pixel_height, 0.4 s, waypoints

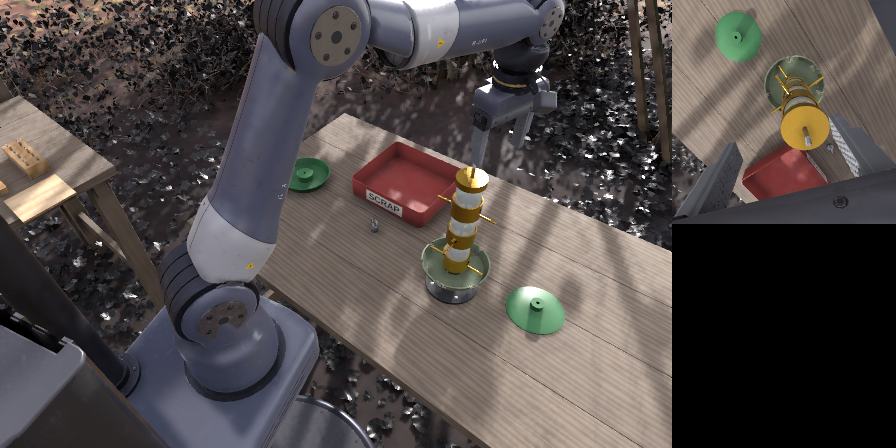R 248 484 637, 0 100 0, -87 0 -49, 80. Base. Camera 881, -4 71 70, 100 6 0

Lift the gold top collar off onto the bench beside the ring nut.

R473165350500512500500 B500500500
